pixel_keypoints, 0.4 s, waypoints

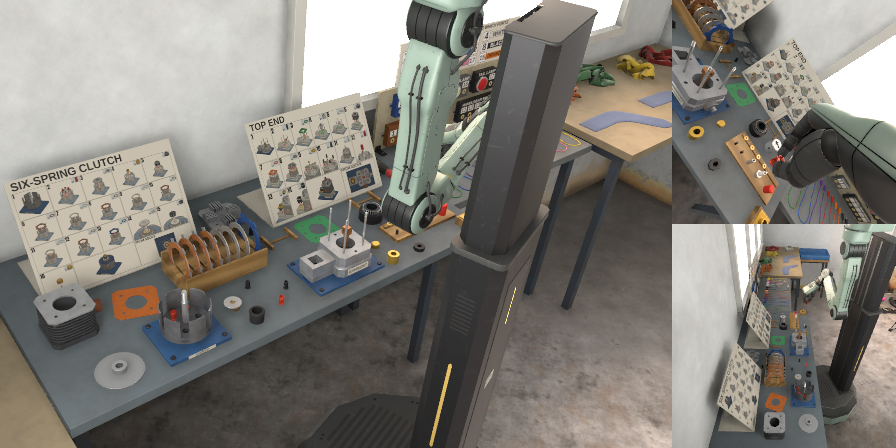R 279 -141 1864, 5 69 72, -82 -38 42, 0, tips 20 43 148, 22 71 150, 8 54 76, -13 51 67. Base. Camera 1178, 8 -81 -58

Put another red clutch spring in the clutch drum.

R586345487589404482582400484t501510497i501491497m500500500r500500500 B500500500
